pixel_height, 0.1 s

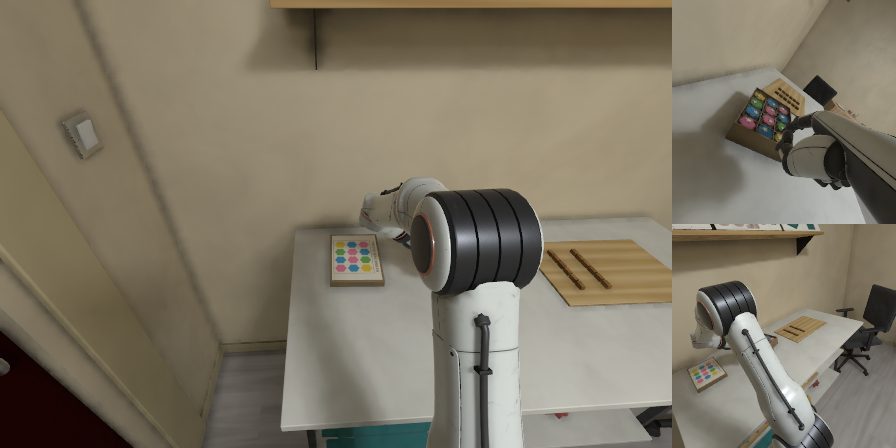R 281 632 616, 19 98 1, 98 -19 5, 0, tips 47 111 135, 41 156 172, 8 57 91, -14 53 84, -31 53 77. Base. Camera 699, 0 60 80, 100 0 0

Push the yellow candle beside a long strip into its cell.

R432270064500500500500t500500500i500500500m500500500r500500500l500500500 B500500500
